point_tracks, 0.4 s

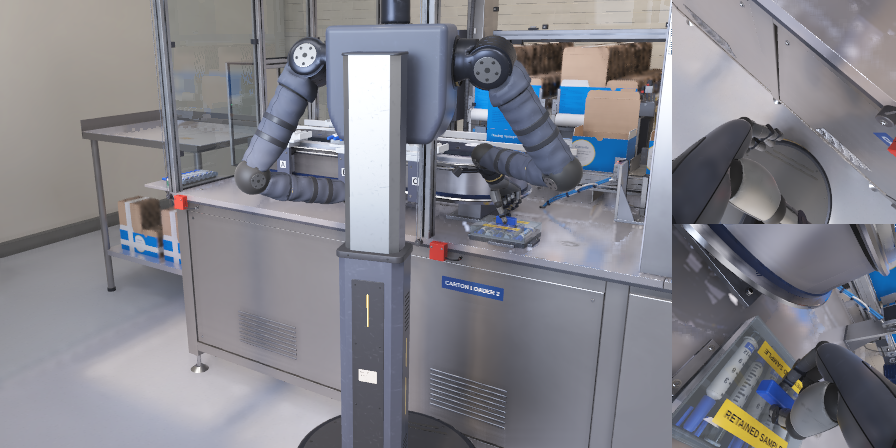R 514 -16 2009, 21 98 1, 57 -13 81, 6, tips 15 31 124, 16 60 125, 7 45 63, -10 42 56, -22 41 51. L 143 101 1966, 63 77 -10, 36 -40 -84, 96, tips 15 12 123, 21 -106 124, 4 -106 125, -13 -107 122, -28 -104 102. Base. Camera 1416, -2 -96 -28
0: (497.2, 178.6, 2.008)
1: (503.7, 218.1, 1.999)
2: (506.9, 217.0, 2.020)
3: (0.015, 0.031, 0.124)
4: (0.016, 0.060, 0.125)
5: (0.007, 0.045, 0.063)
6: (-0.010, 0.042, 0.056)
7: (-0.022, 0.041, 0.051)
10: (358.0, 225.6, 1.979)
11: (392.1, 249.7, 1.918)
12: (375.5, 264.0, 2.015)
13: (0.015, 0.012, 0.123)
14: (0.021, -0.106, 0.124)
15: (0.004, -0.106, 0.125)
16: (-0.013, -0.107, 0.122)
17: (-0.028, -0.104, 0.102)
base: (0.000, 0.000, 0.000)

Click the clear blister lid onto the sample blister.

0: (497.1, 183.0, 2.011)
1: (503.8, 222.3, 2.003)
2: (506.2, 221.5, 2.019)
3: (0.017, 0.049, 0.118)
4: (0.018, 0.045, 0.120)
6: (-0.010, 0.043, 0.056)
7: (-0.021, 0.041, 0.051)
10: (358.3, 225.6, 1.980)
11: (392.4, 249.7, 1.919)
12: (375.7, 263.9, 2.016)
